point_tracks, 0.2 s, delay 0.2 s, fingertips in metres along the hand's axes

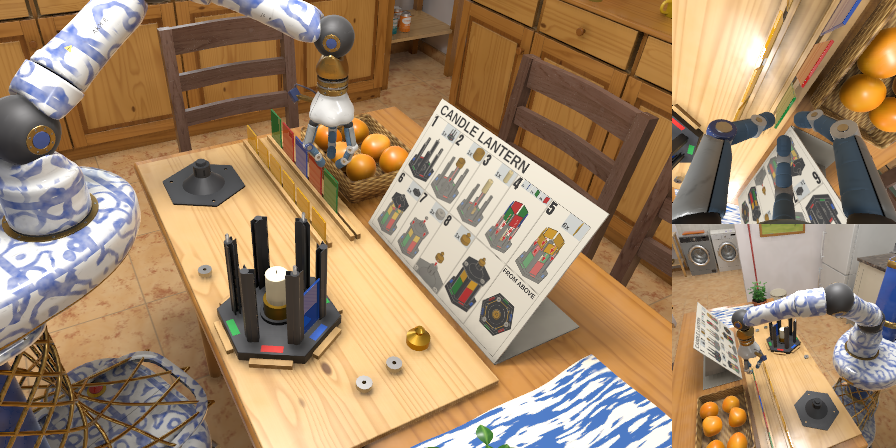R -11 -135 1188, -3 79 61, 89 -25 37, 26, tips 0 -21 146, 19 11 146, -18 10 147. Base. Camera 763, 3 -79 -61
0: (331.1, 103.2, 1.115)
1: (319.5, 159.4, 1.179)
2: (339.7, 154.7, 1.196)
3 thumb: (0.000, -0.021, 0.146)
4 index: (0.019, 0.011, 0.146)
5 middle: (-0.018, 0.010, 0.147)
base: (0.000, 0.000, 0.000)

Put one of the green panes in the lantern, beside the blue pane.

0: (331.7, 105.9, 1.118)
1: (321.3, 161.6, 1.183)
2: (339.1, 157.4, 1.198)
3 thumb: (0.000, -0.017, 0.146)
4 index: (0.015, 0.009, 0.146)
5 middle: (-0.013, 0.008, 0.147)
